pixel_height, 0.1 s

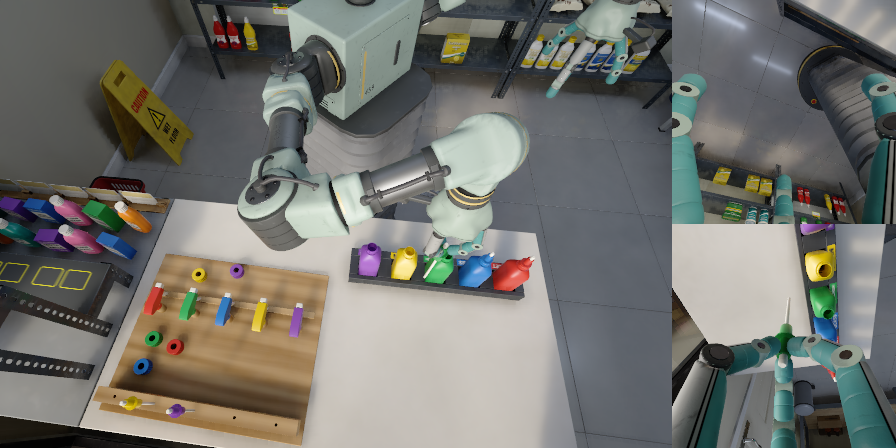R 186 535 248, 4 100 -8, 77 2 64, 9, tips 0 -12 145, 10 6 145, -12 7 145. L 494 463 621, 0 100 0, -69 0 -72, 142, tips 0 82 147, 71 -41 147, -71 -41 147. Base. Camera 879, -1 88 48, 100 1 0

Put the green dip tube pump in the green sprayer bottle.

R468223337501484500491t500505497i492495495m509496495 L570071416500500500500
